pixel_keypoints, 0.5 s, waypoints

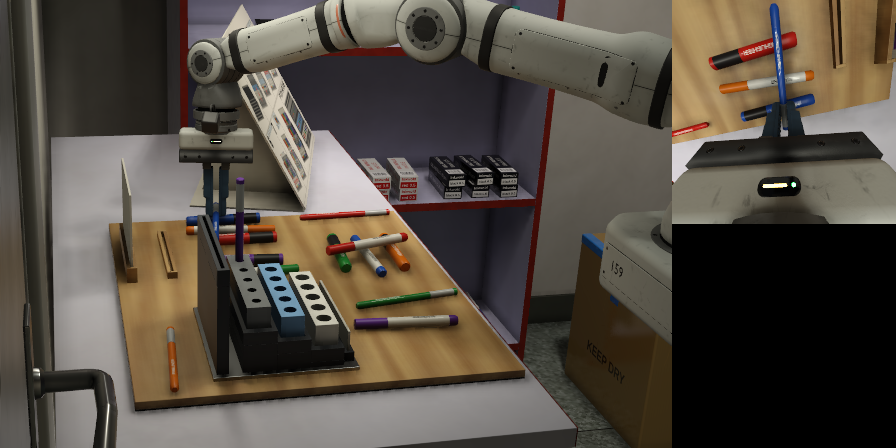R -186 -26 1696, -3 97 22, -99 -1 -10, 9. Base. Camera 630, 4 -93 -36

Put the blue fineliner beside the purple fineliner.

R448311412434424433422424428 B500500500
